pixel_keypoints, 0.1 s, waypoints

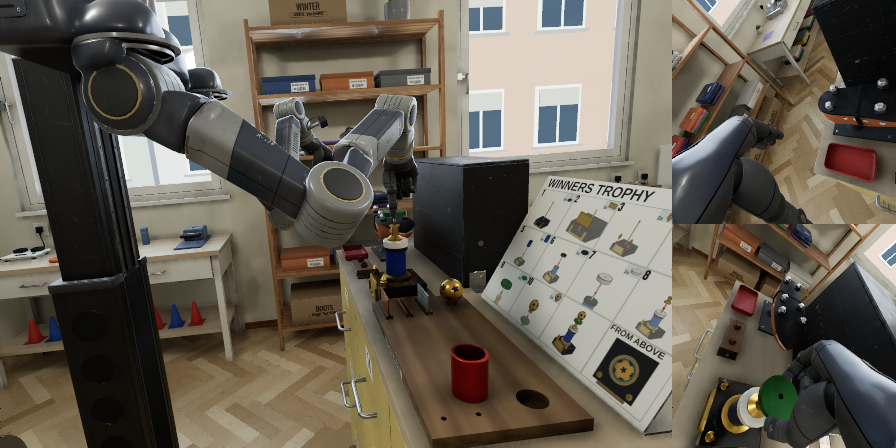R 134 -33 875, 6 98 20, 20 -21 96, 31, tips 14 16 124, 15 78 125, 6 45 63, -10 42 56, -22 42 51. L -35 -142 1198, 7 98 20, -64 20 -74, 96, tips 15 12 123, 21 -106 124, 4 -106 125, -13 -107 122, -28 -104 102. Base. Camera 361, -7 -98 -20

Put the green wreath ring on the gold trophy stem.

R554400500556480509557477492t502514498i501486498m500500500r500499501l500500500 L485374499476435500500429499 B499500500
